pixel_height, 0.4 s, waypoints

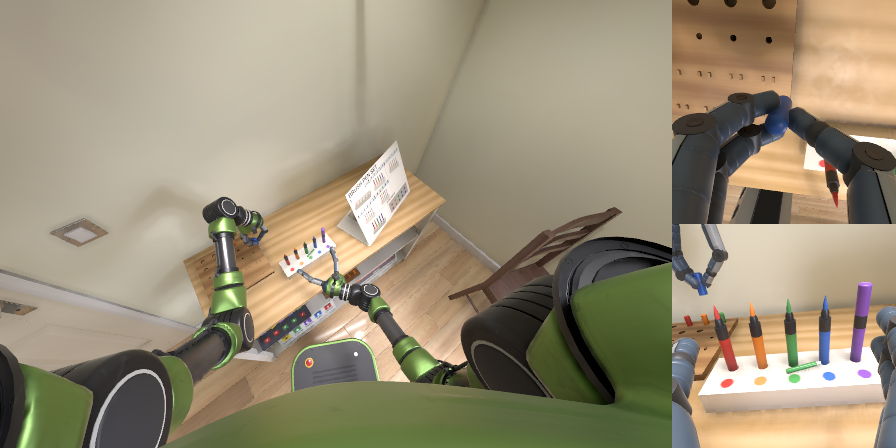R -73 807 348, -59 0 81, 81 0 59, 126, tips 0 -75 145, 12 74 147, -12 74 147. L -318 783 430, -11 99 -4, 83 12 55, 1, tips 0 10 144, 12 -11 147, -12 -6 145. Base. Camera 939, 0 84 54, 100 0 0

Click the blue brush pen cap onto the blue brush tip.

R316260132t500500500m500500500 L282233177498560501499t500485492i500518492m500509495 B500500500
